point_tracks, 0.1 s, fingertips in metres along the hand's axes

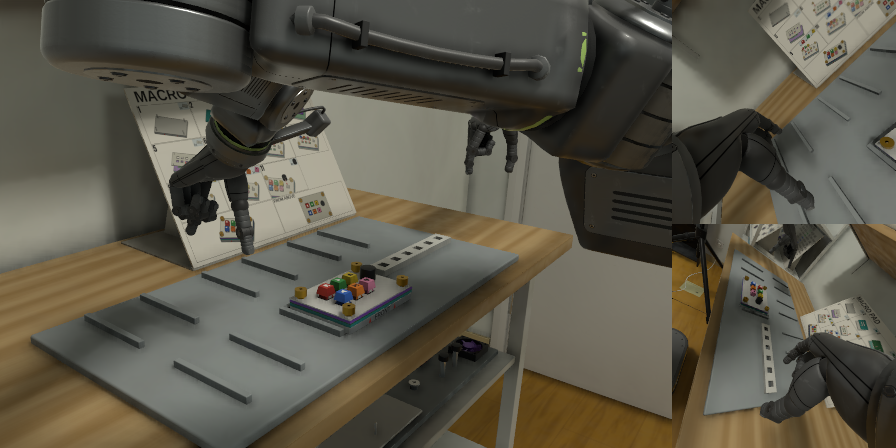R 249 -93 1012, -3 95 30, -95 6 -29, 40, tips 12 3 104, 12 75 105, 5 37 62, -8 34 55, -18 32 50. L -133 13 697, -2 96 30, 77 21 -61, 60, tips 13 11 103, 13 -87 105, 5 -36 62, -8 -34 56, -18 -33 50. Base. Camera 361, 3 -95 -30
0: (495.9, 90.9, 0.977)
1: (504.5, 165.3, 1.021)
2: (471.8, 166.7, 1.003)
3 thumb: (0.012, 0.003, 0.104)
4 index: (0.012, 0.075, 0.105)
5 middle: (0.005, 0.037, 0.062)
6 ring: (-0.008, 0.034, 0.055)
7 little: (-0.018, 0.032, 0.050)
10: (212.5, 127.7, 0.662)
11: (240.0, 242.9, 0.673)
12: (193.8, 227.3, 0.722)
13 thumb: (0.013, 0.011, 0.103)
14 index: (0.013, -0.087, 0.105)
15 middle: (0.005, -0.036, 0.062)
16 ring: (-0.008, -0.034, 0.056)
17 little: (-0.018, -0.033, 0.050)
base: (0.000, 0.000, 0.000)

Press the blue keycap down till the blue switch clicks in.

0: (495.9, 90.9, 0.977)
1: (504.5, 165.3, 1.021)
2: (471.7, 166.7, 1.003)
7 little: (-0.017, 0.032, 0.049)
10: (210.8, 127.2, 0.661)
11: (237.8, 242.6, 0.672)
12: (191.8, 226.9, 0.720)
14 index: (0.012, -0.088, 0.105)
15 middle: (0.005, -0.037, 0.063)
17 little: (-0.017, -0.033, 0.050)
